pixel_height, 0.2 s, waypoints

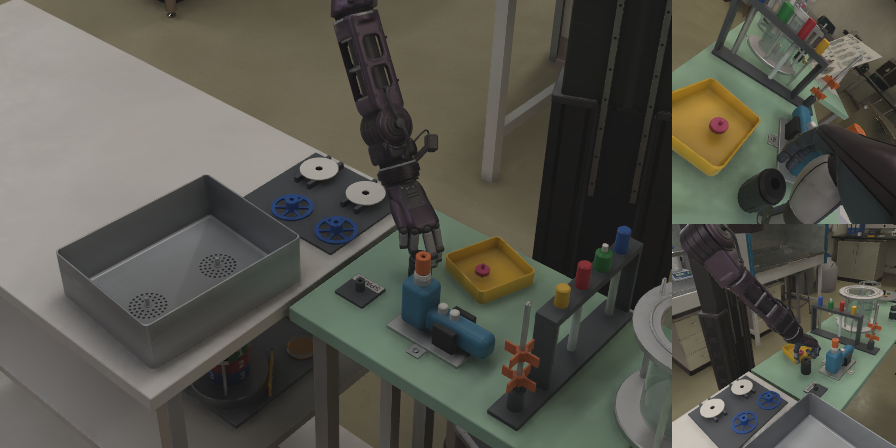R 123 1100 1349, 0 100 0, 43 0 -90, 48, tips 12 9 104, 20 70 105, 5 70 105, -8 34 56, -18 33 50. Base. Camera 1164, 0 61 79, 100 1 0

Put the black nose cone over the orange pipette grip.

R419261044500500500501t500500500i500500500m500500500l500500500 B500500500
